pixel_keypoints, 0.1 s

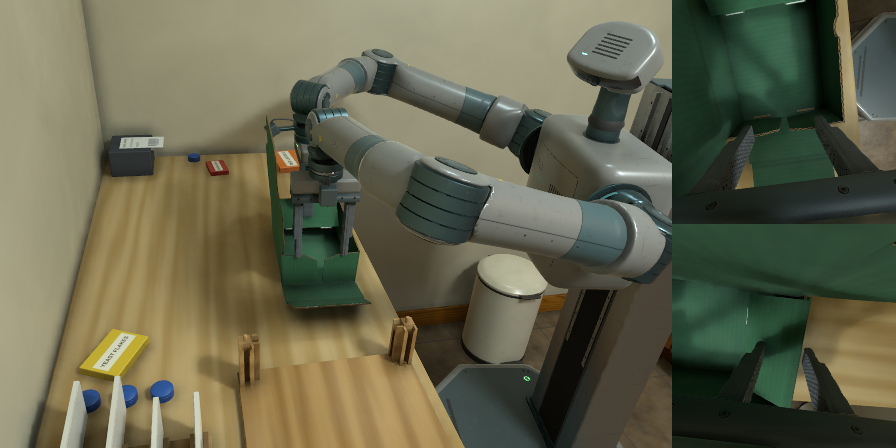R -72 -45 1324, -6 86 51, -18 -52 84, 51. L -30 50 1136, -7 86 51, 98 -3 18, 83. Base. Camera 711, 7 -86 -51

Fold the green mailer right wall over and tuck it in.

R470419511470496513467476508 L489466506511541506458544505 B500500500
